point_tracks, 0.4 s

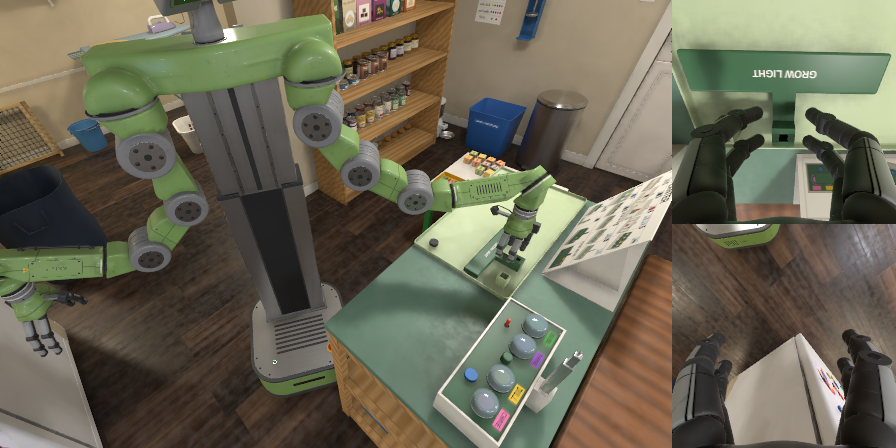R -743 276 876, 8 72 69, 13 68 -73, 126, tips 18 -74 147, 18 74 147, -18 74 147, -18 -74 147. L 550 83 1003, 12 75 65, 74 -51 45, 47, tips 19 31 146, 18 -32 147, -18 -31 147, -18 31 146. Base. Camera 853, -8 -72 -69
0: (31.1, 299.4, 0.794)
1: (75.4, 301.1, 0.929)
2: (49.1, 349.7, 0.823)
3: (0.018, -0.074, 0.147)
4: (0.018, 0.074, 0.147)
5: (-0.018, 0.074, 0.147)
6: (-0.018, -0.074, 0.147)
10: (520.4, 220.4, 0.925)
11: (516.0, 243.7, 1.018)
12: (505.5, 255.2, 0.988)
13: (0.019, 0.031, 0.146)
14: (0.018, -0.032, 0.147)
15: (-0.018, -0.031, 0.147)
16: (-0.018, 0.031, 0.146)
base: (0.000, 0.000, 0.000)

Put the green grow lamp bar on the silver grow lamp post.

0: (31.1, 299.4, 0.794)
1: (75.4, 301.2, 0.929)
2: (49.1, 349.7, 0.823)
10: (519.4, 221.7, 0.929)
11: (515.1, 244.8, 1.022)
12: (504.6, 256.4, 0.992)
15: (-0.018, -0.031, 0.146)
